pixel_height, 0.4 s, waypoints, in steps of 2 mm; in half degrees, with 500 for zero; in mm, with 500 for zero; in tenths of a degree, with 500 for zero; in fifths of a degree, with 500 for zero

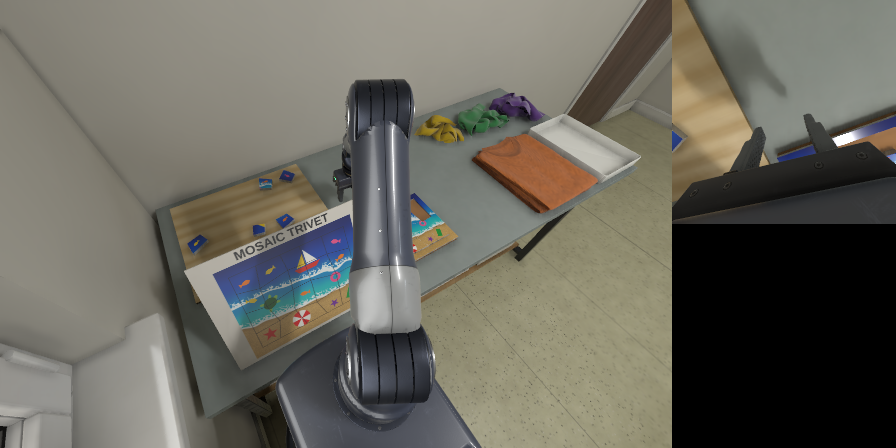R 46 720 667, -5 99 11, 92 0 40, 57. Base. Head -29 53. Camera 1590, 0 80 60, 100 0 0

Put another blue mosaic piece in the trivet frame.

R303183434511515504500 B500500500
